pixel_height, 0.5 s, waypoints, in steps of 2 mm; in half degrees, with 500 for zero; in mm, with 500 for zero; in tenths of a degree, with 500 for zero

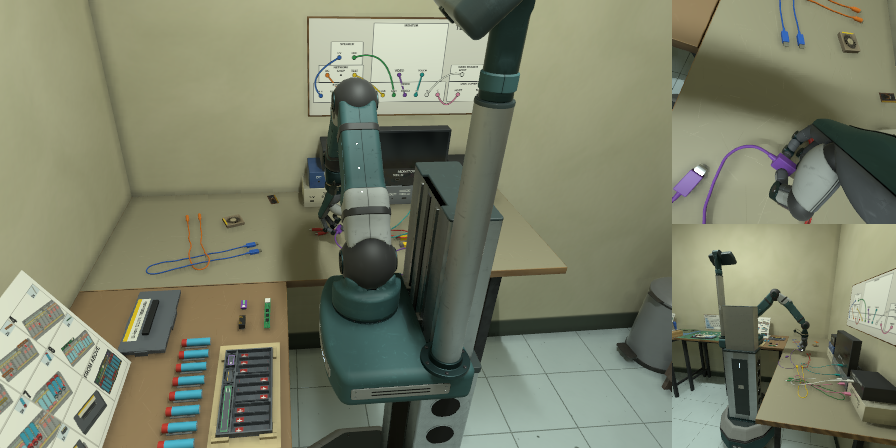R 36 767 1241, 54 80 -25, -72 59 36, 0, tips 17 35 106, 21 55 107, 7 45 63. Base. Camera 1633, 1 51 86, 100 -2 0

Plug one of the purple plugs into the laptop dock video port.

R334230427547614535500t503510495i500492495m500500501 B500500500
